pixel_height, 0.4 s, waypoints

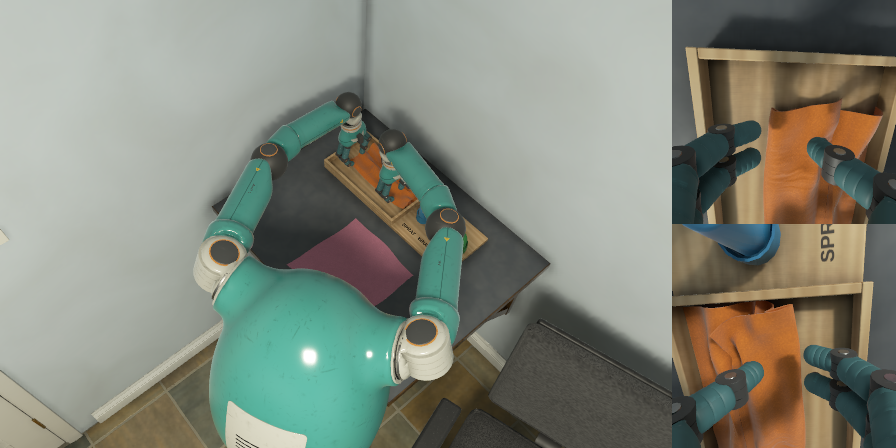R 147 1485 1099, 9 99 8, -77 12 -63, 30, tips 0 -24 145, 12 23 146, -12 23 146. L 35 1485 1235, 9 99 8, 76 -12 63, 34, tips 0 26 146, 12 -25 147, -12 -25 147. Base. Camera 1550, -1 83 55, 100 2 0

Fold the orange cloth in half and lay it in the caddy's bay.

R394196045497500502501t500500500i500500500m500500500 L357161044496500505501t500500500i500500500m500500500 B500500500
